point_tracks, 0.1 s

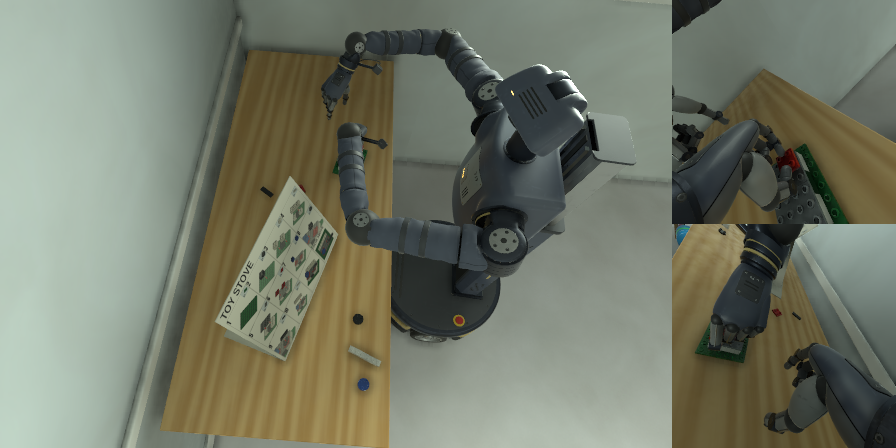R 4 -401 1397, -4 44 90, -62 70 -36, 49, tips 15 3 124, 15 90 125, 6 44 74, -10 40 66, -21 39 60. L 76 -264 1398, -4 43 90, -28 86 -42, 8, tips 18 -31 107, 18 -62 108, 6 -45 62, -10 -43 56, -22 -42 51. Base. Camera 1186, 4 -43 -90
0: (337.6, 82.3, 1.289)
1: (342.2, 102.4, 1.410)
2: (330.0, 114.0, 1.385)
3: (0.015, 0.003, 0.124)
4: (0.015, 0.090, 0.125)
5: (0.006, 0.044, 0.074)
6: (-0.010, 0.040, 0.066)
7: (-0.021, 0.039, 0.060)
10: (359.8, 124.9, 1.289)
11: (355.6, 150.4, 1.392)
12: (357.7, 144.2, 1.404)
13: (0.018, -0.031, 0.107)
14: (0.018, -0.062, 0.108)
15: (0.006, -0.045, 0.062)
16: (-0.010, -0.043, 0.056)
17: (-0.022, -0.042, 0.051)
base: (0.000, 0.000, 0.000)

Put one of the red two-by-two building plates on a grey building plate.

0: (337.6, 82.3, 1.289)
1: (342.2, 102.4, 1.409)
2: (330.0, 114.0, 1.385)
3: (0.015, 0.004, 0.124)
6: (-0.010, 0.041, 0.066)
10: (359.7, 125.3, 1.291)
11: (355.8, 149.9, 1.395)
12: (357.4, 145.4, 1.404)
13: (0.018, -0.037, 0.104)
14: (0.019, -0.055, 0.105)
16: (-0.011, -0.042, 0.057)
17: (-0.022, -0.042, 0.050)
